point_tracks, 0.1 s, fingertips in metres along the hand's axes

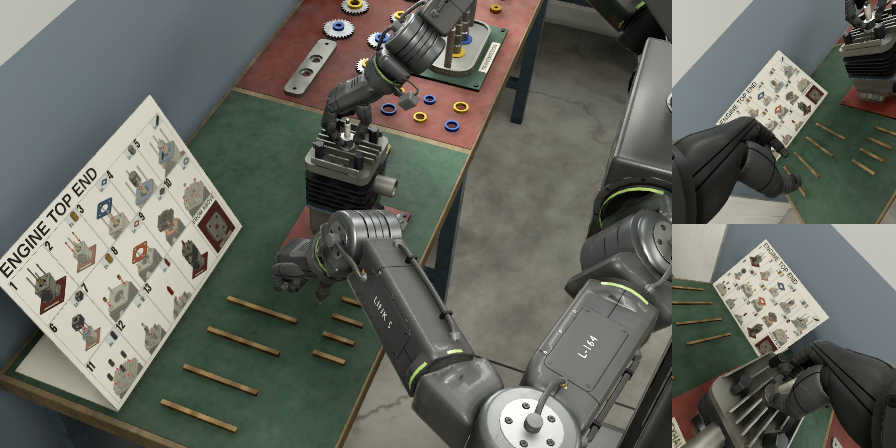R 18 -141 1383, -1 68 73, -100 -4 2, 13, tips 13 26 104, 20 49 105, 6 53 105, -8 36 47, -18 35 43. L -39 87 1129, 0 68 73, 79 45 -42, 14, tips 13 -20 105, 13 -58 106, 5 -36 62, -8 -34 56, -18 -33 50. Base. Camera 1954, 1 -68 -73
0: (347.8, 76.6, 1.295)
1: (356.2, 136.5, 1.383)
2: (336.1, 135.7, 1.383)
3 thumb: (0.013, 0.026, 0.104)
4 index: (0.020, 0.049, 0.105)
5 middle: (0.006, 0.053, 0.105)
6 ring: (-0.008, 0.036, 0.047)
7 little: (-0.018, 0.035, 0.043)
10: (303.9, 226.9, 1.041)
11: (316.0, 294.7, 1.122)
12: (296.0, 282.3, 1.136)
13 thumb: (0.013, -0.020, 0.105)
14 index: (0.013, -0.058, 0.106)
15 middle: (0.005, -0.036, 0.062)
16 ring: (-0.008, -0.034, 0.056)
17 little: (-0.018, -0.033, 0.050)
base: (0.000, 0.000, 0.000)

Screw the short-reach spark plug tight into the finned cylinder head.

0: (347.3, 76.2, 1.295)
1: (351.9, 136.7, 1.381)
2: (339.9, 134.6, 1.385)
3 thumb: (0.015, 0.054, 0.091)
4 index: (0.018, 0.038, 0.100)
5 middle: (0.005, 0.038, 0.098)
6 ring: (-0.009, 0.035, 0.047)
10: (304.1, 226.7, 1.042)
11: (316.1, 294.5, 1.122)
12: (296.2, 282.1, 1.136)
13 thumb: (0.013, -0.021, 0.105)
16 ring: (-0.008, -0.034, 0.055)
17 little: (-0.017, -0.033, 0.050)
